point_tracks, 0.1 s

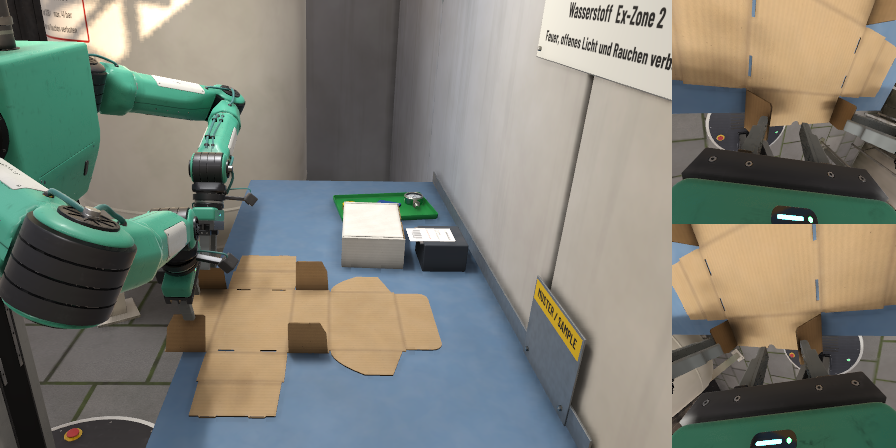R -278 150 1039, -4 68 73, 1 73 -68, 48. L -280 86 1183, -1 100 -1, 2 -1 -100, 48. Base. Camera 647, 2 -92 -40
0: (179.6, 261.9, 0.950)
1: (193.3, 286.6, 1.062)
2: (187.1, 316.0, 1.015)
10: (208.0, 207.6, 1.184)
11: (203.6, 263.4, 1.149)
12: (210.4, 261.5, 1.217)
base: (0.000, 0.000, 0.000)

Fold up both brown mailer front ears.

0: (177.5, 245.5, 0.939)
1: (191.0, 281.0, 1.040)
2: (184.4, 306.0, 0.990)
10: (208.4, 194.2, 1.172)
11: (205.8, 251.4, 1.155)
12: (212.2, 246.2, 1.219)
